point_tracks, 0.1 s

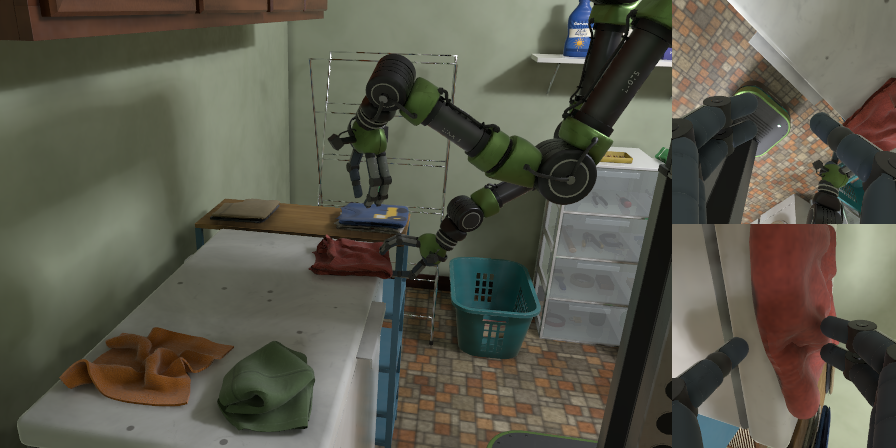R 143 99 1514, -94 28 18, -33 -89 -32, 55, tips 0 -36 145, 12 36 146, -12 36 146. L 58 -58 1113, -1 93 36, -47 -33 82, 40, tips 0 29 145, 12 -28 147, -12 -28 147. Base. Camera 1496, 2 -93 -36
0: (432.2, 247.8, 1.492)
1: (392.7, 272.3, 1.526)
2: (384.3, 248.0, 1.502)
3: (0.000, -0.036, 0.145)
4: (0.012, 0.036, 0.146)
5: (-0.012, 0.036, 0.146)
10: (366.8, 133.2, 1.069)
11: (357.1, 189.4, 1.137)
12: (372.7, 198.1, 1.088)
13: (0.000, 0.029, 0.145)
14: (0.012, -0.028, 0.147)
15: (-0.012, -0.028, 0.147)
base: (0.000, 0.000, 0.000)

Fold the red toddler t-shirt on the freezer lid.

0: (429.3, 247.7, 1.493)
1: (389.9, 272.2, 1.527)
2: (381.4, 247.9, 1.503)
3: (0.000, -0.037, 0.145)
10: (366.9, 133.1, 1.069)
11: (357.2, 189.3, 1.138)
12: (372.8, 198.0, 1.088)
15: (-0.012, -0.029, 0.147)
